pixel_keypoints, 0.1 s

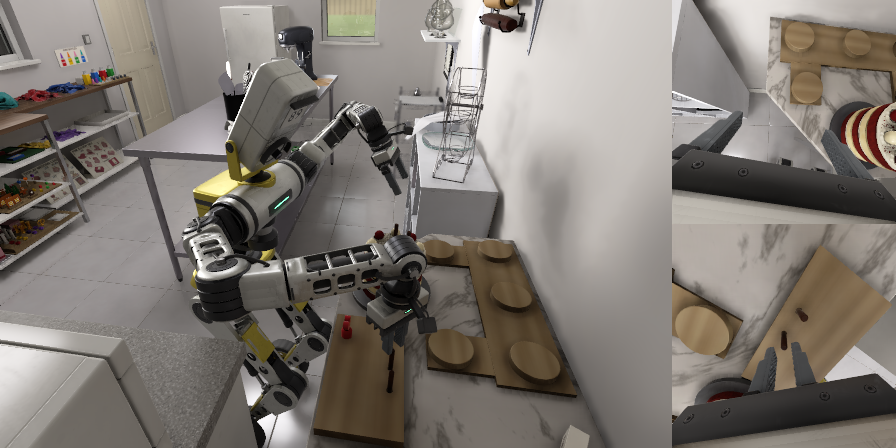R 113 233 712, 0 85 53, -81 31 -50, 22. L 196 -126 1101, 48 82 32, -32 50 -80, 110. Base. Camera 676, 0 -85 -53

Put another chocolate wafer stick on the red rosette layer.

R560619514563677513547692514 L546384500 B500500500
